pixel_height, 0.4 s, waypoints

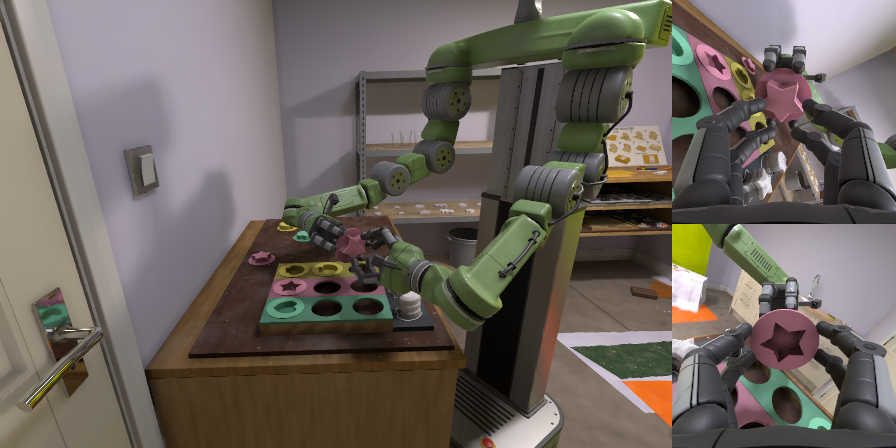R 22 289 693, 54 5 -84, -71 -50 -49, 70, tips 18 -42 147, 18 44 147, -18 44 147, -18 -43 147. L 58 290 657, -53 6 85, 39 -87 30, 39, tips 19 28 147, 18 -28 147, -18 -17 144, -18 16 144. Base. Camera 456, -1 33 95, 100 3 0

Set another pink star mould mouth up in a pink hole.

R340254136537488530485t500503500i500497500m500497500r500503500 L385262140462512474508t500505500i500496500m500487502r500515503 B500500500
